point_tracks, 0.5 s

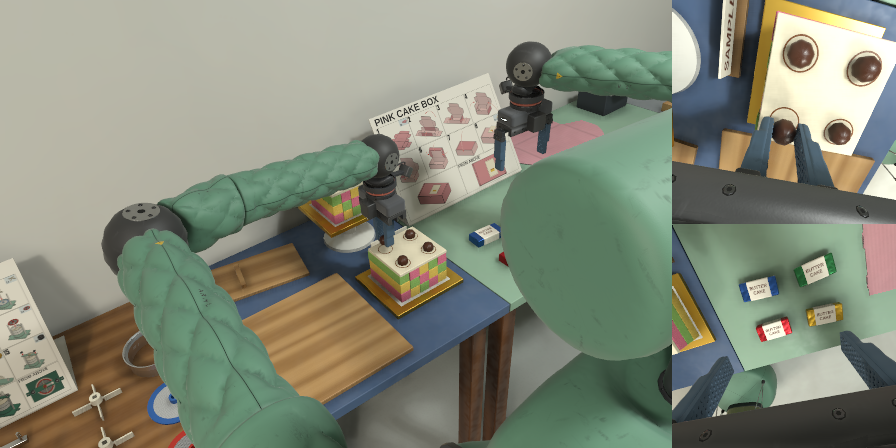R 412 -152 1198, 12 81 58, 88 -36 31, 110. L 109 30 1205, 13 80 58, 52 45 -73, 23. Camera 1642, -12 -81 -58
0: (524.4, 104.6, 1.129)
1: (497.2, 164.3, 1.178)
2: (542.4, 145.9, 1.218)
10: (379.7, 191.6, 1.135)
11: (389.5, 241.0, 1.189)
12: (378.2, 232.1, 1.221)

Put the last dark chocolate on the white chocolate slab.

0: (524.2, 104.7, 1.130)
1: (497.0, 164.4, 1.179)
2: (542.2, 146.0, 1.219)
10: (380.4, 199.0, 1.148)
11: (392.0, 249.4, 1.196)
12: (377.0, 237.4, 1.238)
